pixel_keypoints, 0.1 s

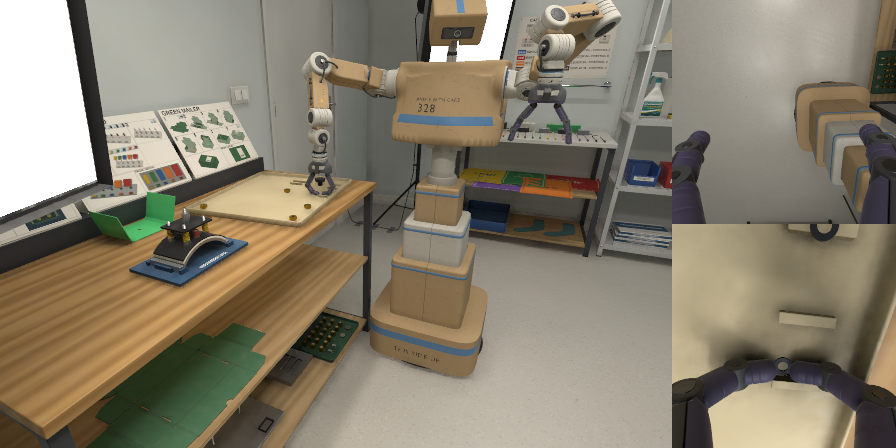R -61 -111 1546, 2 92 38, 96 9 -26, 9, tips 0 -14 129, 0 12 130. L 584 -248 1107, 2 92 38, -90 -15 41, 126, tips 0 75 146, 0 -74 147. Base. Camera 485, -2 -93 -38

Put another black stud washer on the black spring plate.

R483413499482457498486457500t500502499i500495498 L709305500 B500500500
